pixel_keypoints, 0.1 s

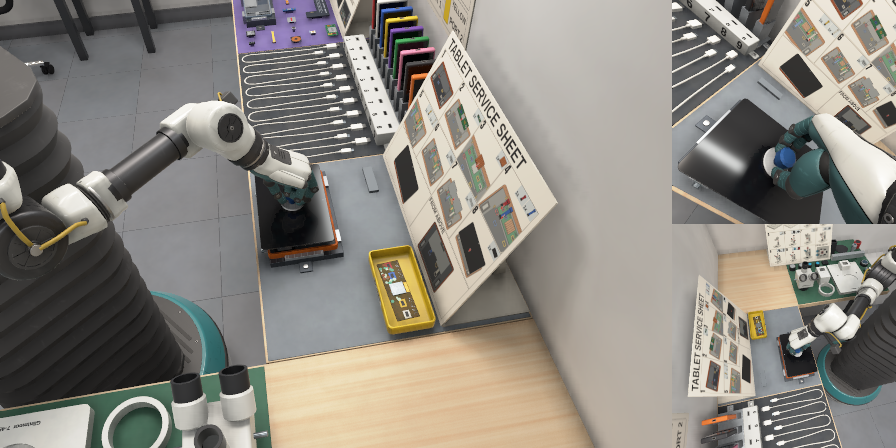R -86 -50 975, -2 64 76, 98 -14 15, 16, tips 16 34 123, 24 66 125, 5 63 125, -10 43 56, -22 42 51. Base. Camera 1541, -2 -64 -77

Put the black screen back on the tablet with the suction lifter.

R460388508450462505461461504t500507498i499496499m500497499r500500500l501500501
